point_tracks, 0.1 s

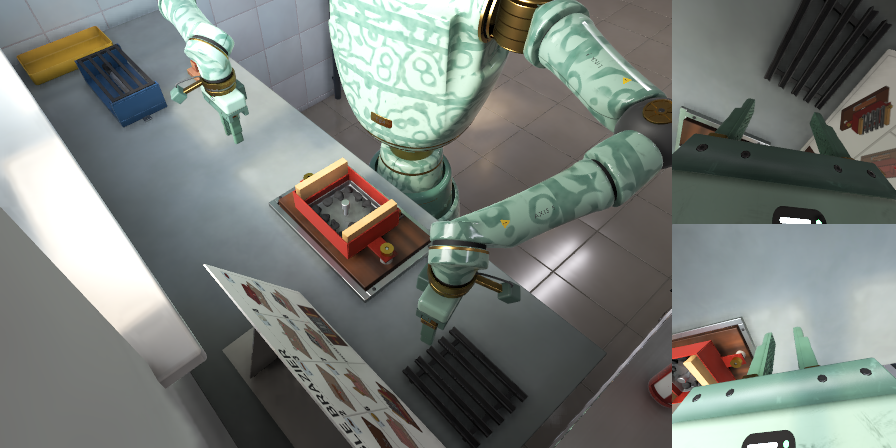R -227 -202 1043, 5 62 78, -62 -59 51, 27. L 175 157 791, 5 61 79, -56 67 -48, 78. Base. Camera 828, -5 -62 -78
0: (219.8, 86.4, 0.949)
1: (238.2, 137.6, 1.031)
2: (227.3, 127.1, 1.055)
10: (448.8, 279.1, 0.696)
11: (425.1, 339.1, 0.767)
12: (451.7, 294.5, 0.815)
base: (0.000, 0.000, 0.000)

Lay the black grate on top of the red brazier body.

0: (219.8, 86.4, 0.950)
1: (238.1, 137.6, 1.031)
2: (227.3, 127.1, 1.055)
10: (466.1, 311.1, 0.687)
11: (436.7, 366.5, 0.760)
12: (471.2, 325.2, 0.801)
